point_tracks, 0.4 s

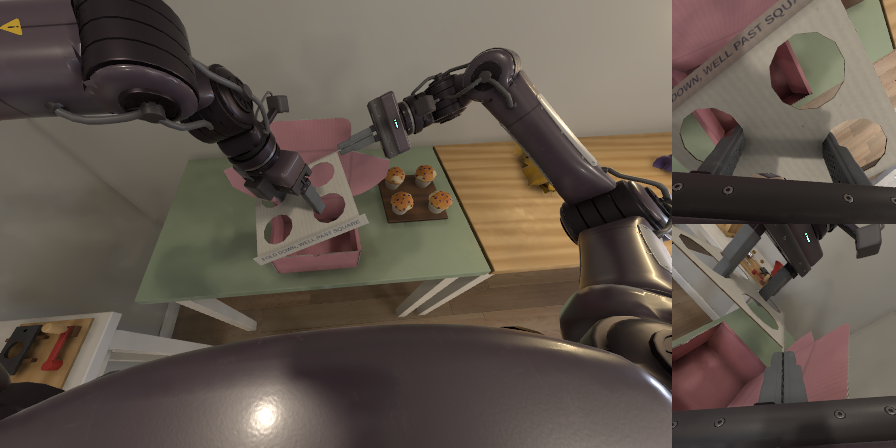R 17 -157 461, -91 37 18, -41 -86 -31, 0. L -68 -42 430, 34 44 83, 85 24 -47, 75. Base. Head -6 57. Camera 645, 0 -54 -84
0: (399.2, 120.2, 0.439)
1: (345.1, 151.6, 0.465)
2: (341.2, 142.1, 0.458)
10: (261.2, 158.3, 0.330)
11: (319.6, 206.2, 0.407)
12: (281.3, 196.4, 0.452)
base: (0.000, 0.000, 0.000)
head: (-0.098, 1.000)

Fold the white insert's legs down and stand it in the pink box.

0: (400.7, 124.2, 0.440)
1: (346.1, 154.4, 0.458)
2: (343.1, 147.0, 0.465)
10: (261.3, 158.5, 0.330)
11: (317.5, 205.6, 0.410)
12: (283.1, 196.8, 0.450)
